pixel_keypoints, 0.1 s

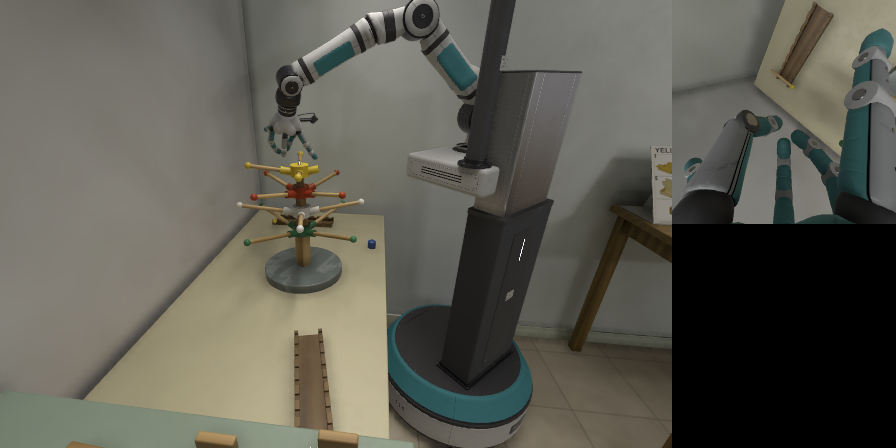R -186 -265 1151, -18 65 74, -53 57 -63, 18, tips 0 -17 147, 109 -35 133, 10 14 147, -10 14 147, -111 -36 131. Base. Camera 576, 0 -91 -41

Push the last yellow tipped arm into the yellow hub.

R447365551451404545440410543t500500500i504498496m499499500r500500500l497499497 B500500500
